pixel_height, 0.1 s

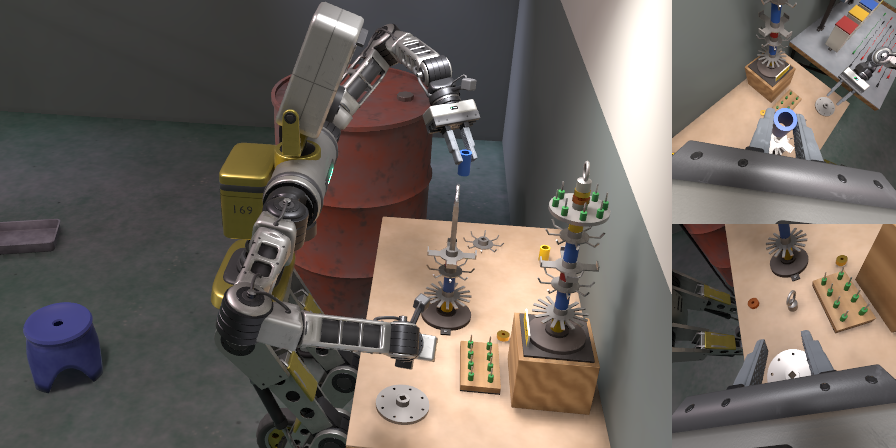R 161 1073 1294, 18 68 71, 97 0 -24, 46. L 286 788 1598, 29 69 -67, -92 1 -39, 26. Base. Camera 1205, 0 52 86, 100 -1 0

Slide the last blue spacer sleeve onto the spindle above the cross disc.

R404371103500502500500 L460159419499500500475 B500500500
